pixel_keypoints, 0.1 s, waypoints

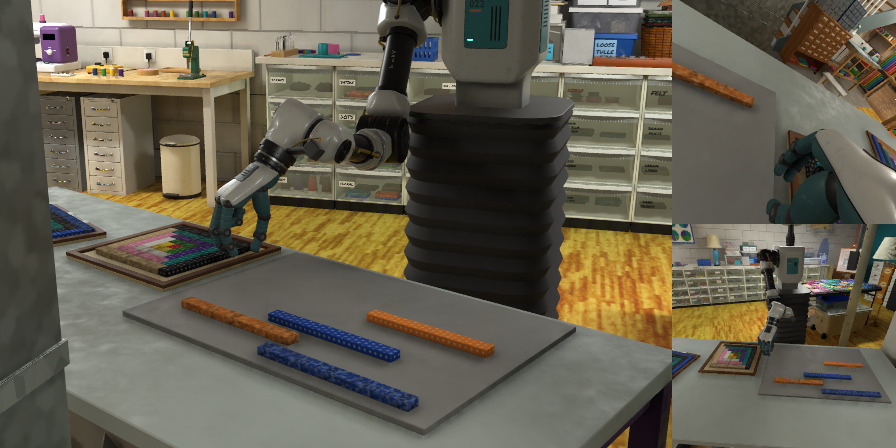R -154 37 1412, -2 97 25, -88 11 -47, 26, tips 15 26 124, 23 67 125, 7 68 126, -10 40 66, -21 39 60. Base. Camera 1316, 0 -96 -27

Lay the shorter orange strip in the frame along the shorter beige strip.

R408429495422532497394538495t500500500i500500500m500500500r500499499l500501499 B544557610
